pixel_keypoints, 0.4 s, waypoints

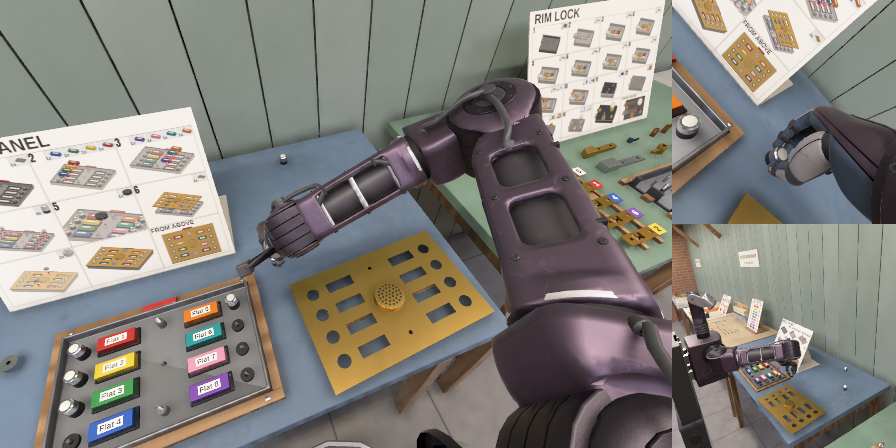R -114 61 600, 0 65 76, -51 -65 56, 14, tips 12 25 104, 20 52 105, 5 52 105, -8 34 48, -18 34 43. Base. Camera 566, 0 -65 -76

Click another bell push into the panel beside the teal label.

R382558384405622409400610395t501513496i499493498m500493497r500501499l500501500 B500500500
